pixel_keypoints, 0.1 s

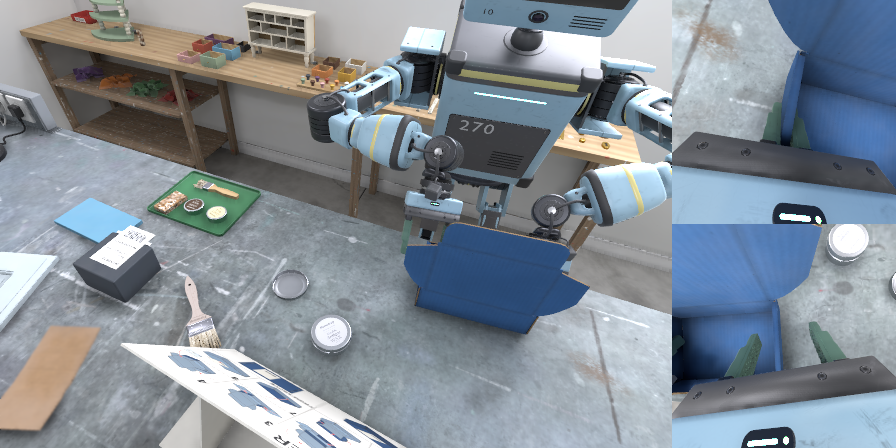R 184 58 806, -17 97 18, -98 -19 6, 68. L 409 177 807, -19 98 8, -96 -21 20, 9. Base. Camera 698, 2 -73 -69

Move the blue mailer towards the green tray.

R587431483600516520550509490 L706533480687613480697617482
